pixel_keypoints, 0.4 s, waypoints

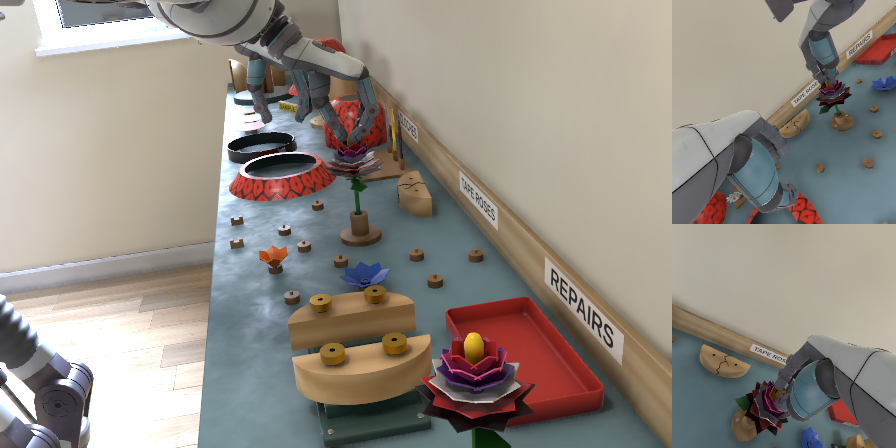R 20 -159 1113, 17 91 38, 98 -12 -17, 3, tips 21 47 153, 33 72 154, 9 70 154. L -105 -222 1308, 10 91 40, -99 5 14, 47, tips 21 -24 153, 34 -92 155, 9 -92 155. Base. Camera 503, -10 -91 -40

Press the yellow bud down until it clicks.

R499253500505359500515357501t500501500i500498500m500499500 L438242500t500500500 B500500500
